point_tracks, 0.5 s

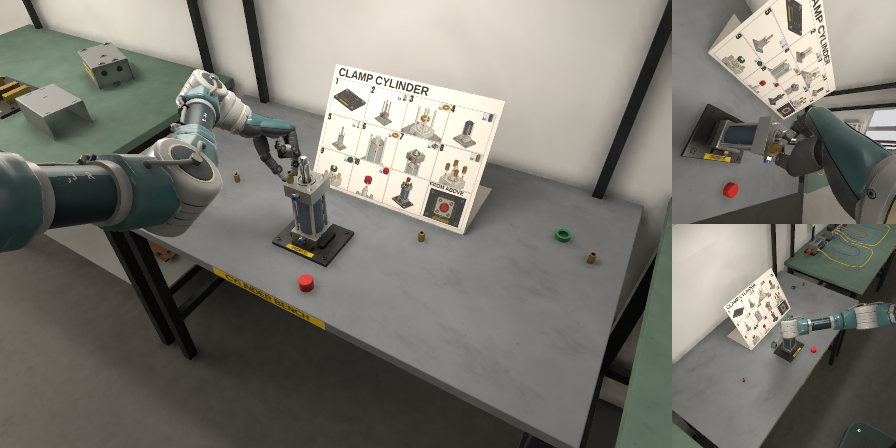R -95 -106 974, 37 89 27, 78 -46 42, 2, tips 15 34 124, 16 57 125, 6 45 63, -10 42 56, -22 42 51. Base. Camera 771, -6 -74 -67
0: (263.8, 115.0, 0.942)
1: (283.8, 173.2, 0.969)
2: (292.6, 168.8, 0.978)
3: (0.015, 0.034, 0.124)
4: (0.016, 0.057, 0.125)
5: (0.006, 0.045, 0.063)
6: (-0.010, 0.042, 0.056)
7: (-0.022, 0.042, 0.051)
base: (0.000, 0.000, 0.000)

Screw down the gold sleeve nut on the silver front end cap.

0: (260.4, 116.3, 0.938)
1: (284.4, 173.1, 0.969)
2: (291.7, 168.6, 0.979)
3: (0.015, 0.035, 0.124)
4: (0.016, 0.056, 0.125)
6: (-0.011, 0.042, 0.056)
7: (-0.022, 0.042, 0.050)
